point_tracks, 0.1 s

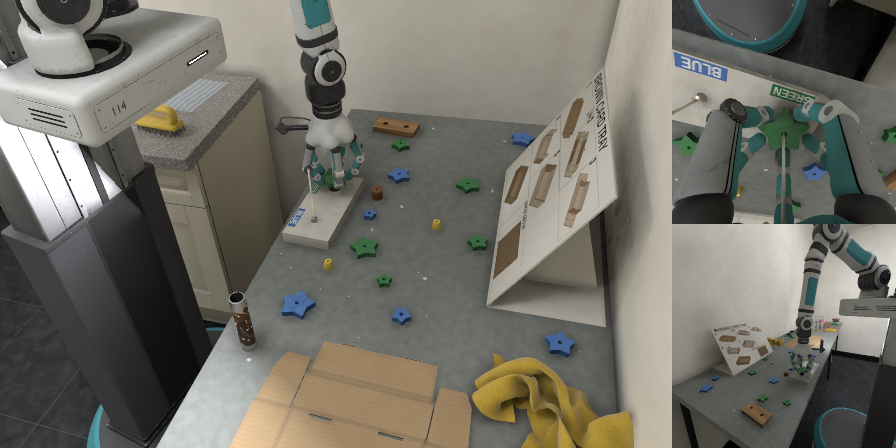R -6 -108 1240, 7 77 64, 83 -40 38, 48, tips 0 -32 146, 31 -10 146, 19 26 146, -19 26 147, -30 -10 146. Base. Camera 1568, -7 -77 -64
0: (327.7, 124.3, 1.163)
1: (318.7, 178.8, 1.227)
2: (345.1, 167.4, 1.253)
3: (0.000, -0.032, 0.146)
4: (0.031, -0.010, 0.146)
5: (0.019, 0.026, 0.146)
6: (-0.019, 0.026, 0.147)
7: (-0.030, -0.010, 0.146)
base: (0.000, 0.000, 0.000)

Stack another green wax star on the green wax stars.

0: (327.5, 121.1, 1.159)
1: (318.2, 176.2, 1.222)
2: (345.3, 164.5, 1.249)
3: (0.000, -0.033, 0.146)
5: (0.020, 0.027, 0.146)
6: (-0.019, 0.027, 0.147)
7: (-0.031, -0.010, 0.146)
